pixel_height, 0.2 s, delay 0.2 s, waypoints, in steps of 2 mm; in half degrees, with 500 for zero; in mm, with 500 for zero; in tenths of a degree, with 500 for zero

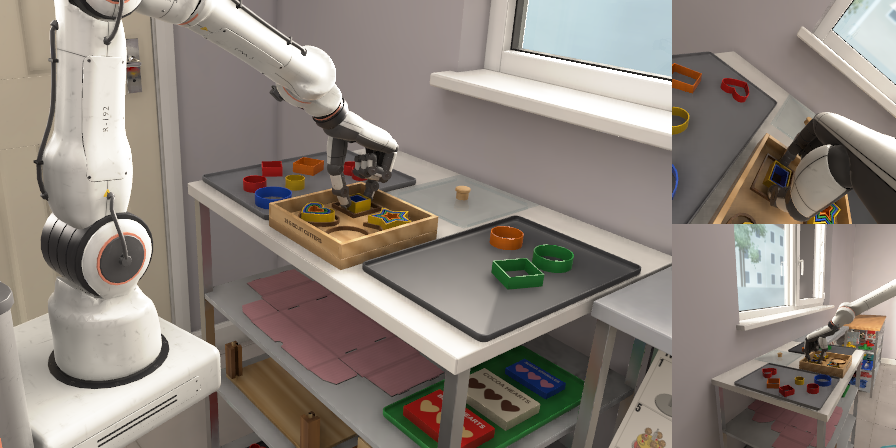R 56 492 1301, 3 100 3, 79 -4 61, 19, tips 21 39 176, 21 94 178, 10 64 91, -14 60 81, -31 59 74. Base. Camera 1391, 1 39 92, 100 -3 0

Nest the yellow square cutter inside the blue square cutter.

R356195449500499500505t500495500i500503499m500500500r500500500l501500501 B500500500
